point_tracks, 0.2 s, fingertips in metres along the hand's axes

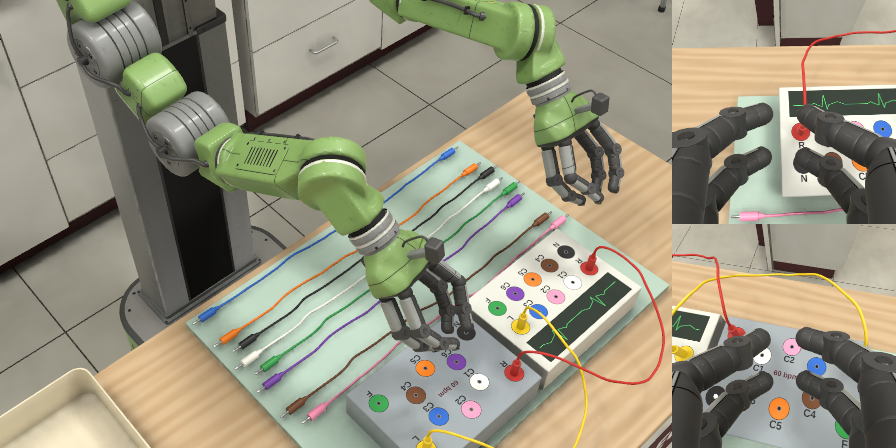R 141 137 1080, 58 78 25, -58 61 -54, 17, tips 18 -17 147, 18 16 146, -18 17 147, -18 -17 147. L 377 -49 1243, 45 88 16, -78 48 -40, 16, tips 18 17 147, 18 -16 147, -18 -17 146, -18 17 147. Base. Camera 1082, -1 -67 -75
0: (393.5, 258.8, 1.050)
1: (454.4, 321.6, 1.090)
2: (439.4, 341.5, 1.070)
3 thumb: (0.018, -0.017, 0.147)
4 index: (0.018, 0.016, 0.146)
5 middle: (-0.018, 0.017, 0.147)
6 ring: (-0.018, -0.017, 0.147)
10: (560.4, 115.1, 1.224)
11: (586.1, 195.0, 1.236)
12: (602.6, 183.4, 1.250)
13 thumb: (0.018, 0.017, 0.147)
14 index: (0.018, -0.016, 0.147)
15 middle: (-0.018, -0.017, 0.146)
16 ring: (-0.018, 0.017, 0.147)
base: (0.000, 0.000, 0.000)

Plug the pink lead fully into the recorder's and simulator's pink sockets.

0: (376.7, 276.8, 1.021)
1: (427.7, 332.9, 1.087)
2: (416.5, 355.4, 1.065)
4 index: (0.018, 0.016, 0.147)
5 middle: (-0.018, 0.016, 0.147)
10: (578.7, 109.4, 1.223)
11: (584.5, 192.0, 1.250)
12: (604.6, 183.5, 1.261)
16 ring: (-0.018, 0.017, 0.146)
